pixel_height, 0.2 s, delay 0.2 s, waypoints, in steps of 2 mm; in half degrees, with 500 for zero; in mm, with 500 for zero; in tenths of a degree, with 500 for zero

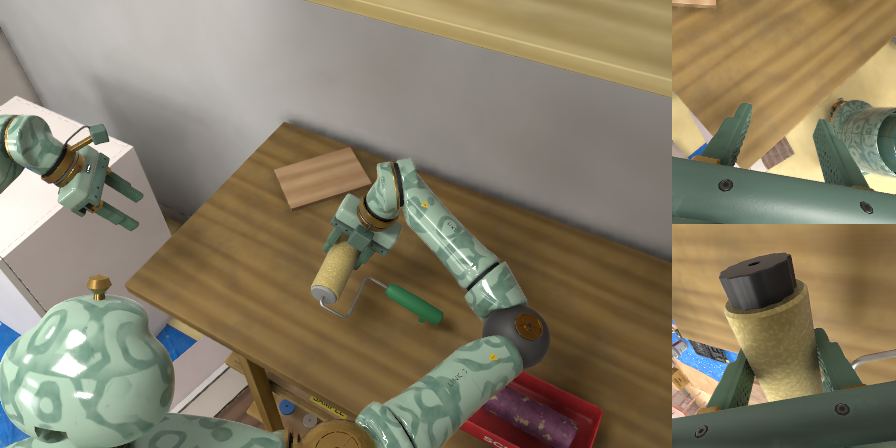R -35 857 657, -46 89 3, 83 44 -33, 52. L -401 744 685, 55 83 4, 11 -3 -99, 59. Base. Camera 1778, -4 76 65, 100 6 0

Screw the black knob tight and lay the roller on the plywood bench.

R369254451470575491490 L132208517500500500500 B500500500
